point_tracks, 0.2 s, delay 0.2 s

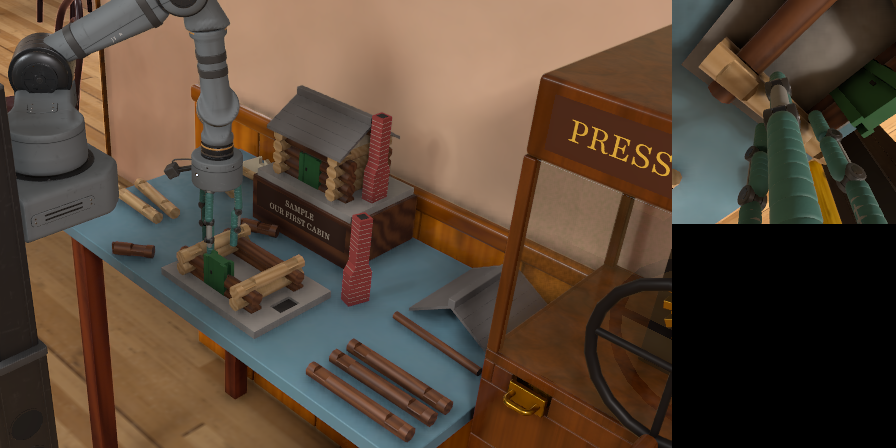R -246 35 1771, -7 87 49, 72 39 -58, 54. Base. Camera 997, 7 -86 -50
0: (216.1, 188.4, 1.712)
1: (204.5, 232.9, 1.793)
2: (227.4, 247.2, 1.750)
base: (0.000, 0.000, 0.000)

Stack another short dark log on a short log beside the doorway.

0: (212.0, 174.3, 1.698)
1: (201.2, 219.6, 1.779)
2: (223.1, 234.1, 1.735)
